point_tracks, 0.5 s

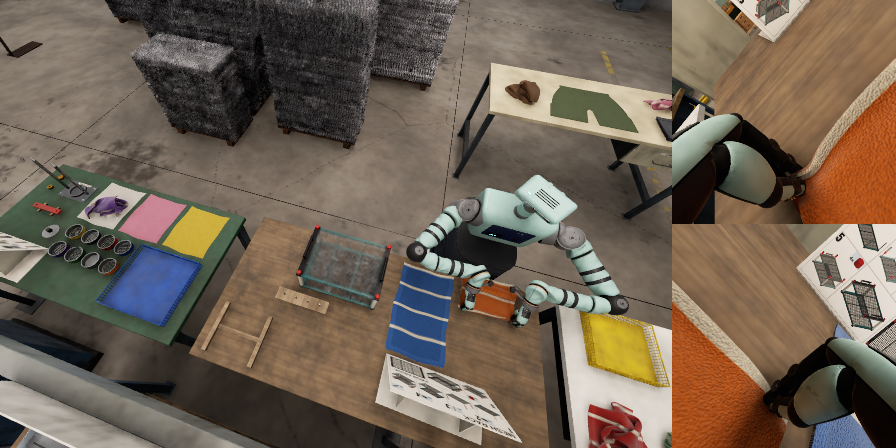R 616 399 1313, -3 53 85, -30 81 -51, 0, tips 11 38 103, 18 38 104, 2 38 104. L 826 457 1280, -3 53 85, 31 -80 51, 0, tips 13 -30 105, 18 -43 106, 3 -40 106. Base. Camera 2125, 2 -53 -85
0: (474.3, 298.4, 1.211)
1: (463.0, 303.8, 1.318)
2: (462.8, 307.8, 1.308)
3: (0.011, 0.038, 0.103)
4: (0.018, 0.038, 0.104)
5: (0.002, 0.038, 0.104)
10: (526.7, 313.9, 1.178)
11: (510.7, 318.1, 1.285)
12: (510.8, 322.3, 1.275)
13: (0.013, -0.030, 0.105)
14: (0.018, -0.043, 0.106)
15: (0.003, -0.040, 0.106)
base: (0.000, 0.000, 0.000)

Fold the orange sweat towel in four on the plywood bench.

0: (475.2, 297.9, 1.204)
1: (463.8, 303.3, 1.311)
2: (463.6, 307.3, 1.300)
3: (0.015, 0.055, 0.095)
4: (0.016, 0.027, 0.098)
5: (0.004, 0.032, 0.101)
10: (527.9, 313.5, 1.172)
11: (511.7, 317.6, 1.279)
12: (511.8, 321.9, 1.269)
13: (0.015, -0.053, 0.096)
14: (0.016, -0.026, 0.098)
15: (0.004, -0.032, 0.101)
